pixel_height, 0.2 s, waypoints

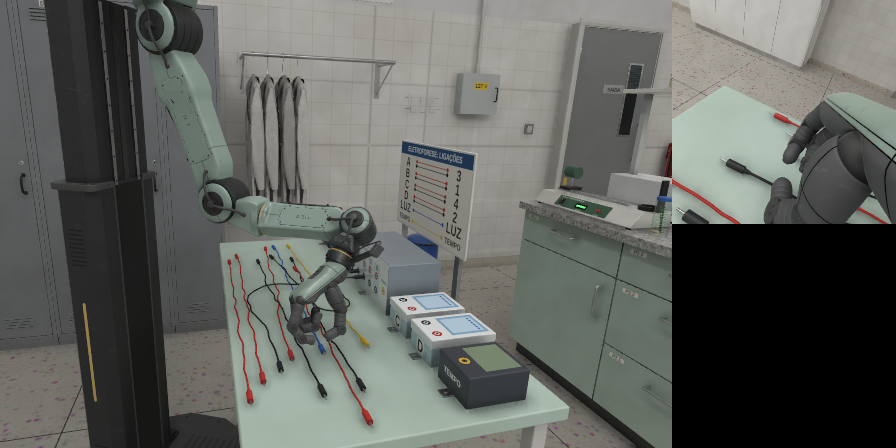R -18 462 817, 14 94 -32, -92 0 -38, 9, tips 22 36 129, 24 76 131, 8 52 89, -13 48 79. Base. Camera 528, 1 25 97, 100 -3 0

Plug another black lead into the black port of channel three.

R313361036499507500501t500500500i500500500m500500500r500500500 B500500500
